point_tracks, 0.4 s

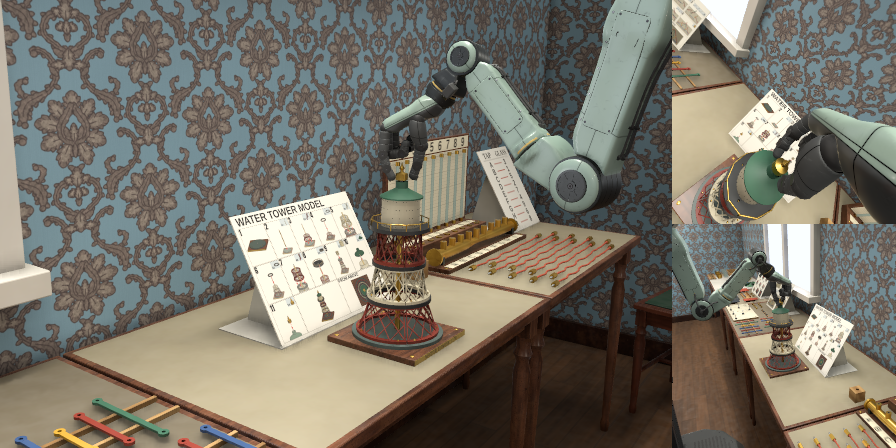R 138 -109 1484, -1 97 22, -93 -9 36, 10, tips 6 35 149, 34 75 151, 8 54 84, -14 50 75. Base. Camera 1348, 1 -98 -22
0: (402.6, 113.1, 1.457)
1: (408.0, 171.5, 1.478)
2: (393.9, 170.6, 1.489)
3: (0.006, 0.035, 0.149)
4: (0.034, 0.075, 0.151)
5: (0.008, 0.054, 0.084)
6: (-0.014, 0.050, 0.075)
base: (0.000, 0.000, 0.000)

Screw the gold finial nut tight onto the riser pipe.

0: (402.6, 113.0, 1.457)
1: (405.5, 171.3, 1.480)
2: (396.3, 170.7, 1.487)
3: (0.013, 0.052, 0.147)
4: (0.031, 0.058, 0.146)
